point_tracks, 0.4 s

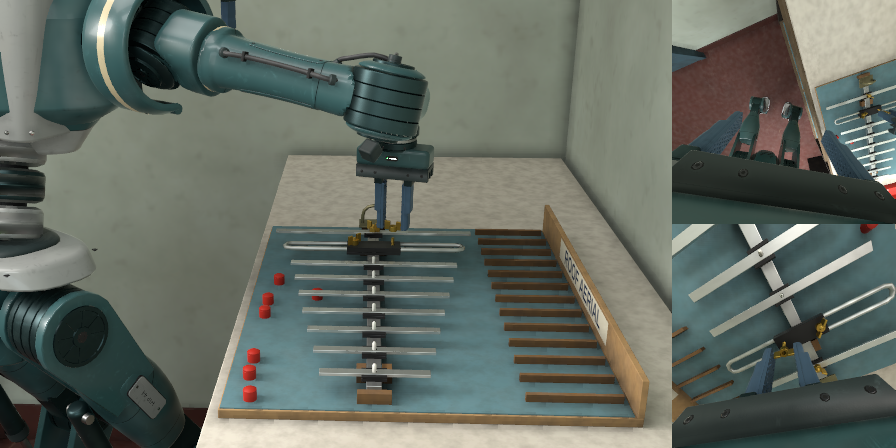R 89 -5 1408, -1 94 34, -96 -10 26, 27. L -226 -315 1519, 0 94 34, 82 20 -54, 110. Base. Camera 564, 0 -94 -34
0: (394.7, 144.8, 1.367)
1: (407.1, 221.1, 1.402)
2: (377.6, 218.0, 1.414)
10: (196.5, -39.1, 1.478)
11: (229.4, 38.6, 1.484)
12: (172.1, 31.9, 1.554)
base: (0.000, 0.000, 0.000)

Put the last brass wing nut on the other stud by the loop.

0: (394.7, 151.3, 1.370)
1: (398.8, 226.3, 1.409)
2: (385.9, 225.2, 1.413)
